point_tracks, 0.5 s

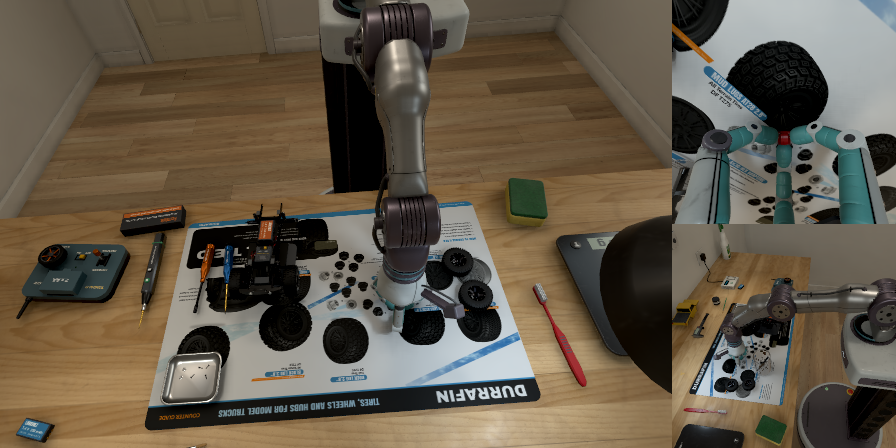R 104 144 652, 6 65 76, -94 30 -18, 12, tips 0 -13 111, 12 7 111, -9 5 111. Camera 610, -6 -61 -79
0: (402.1, 269.3, 0.561)
1: (405.6, 306.0, 0.655)
2: (388.4, 312.4, 0.650)
3: (0.000, -0.013, 0.111)
4: (0.012, 0.007, 0.111)
5: (-0.009, 0.005, 0.111)

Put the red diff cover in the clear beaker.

0: (403.2, 264.9, 0.552)
1: (403.3, 303.8, 0.646)
2: (392.3, 307.9, 0.642)
3: (0.000, -0.009, 0.109)
4: (0.007, 0.004, 0.109)
5: (-0.007, 0.004, 0.109)
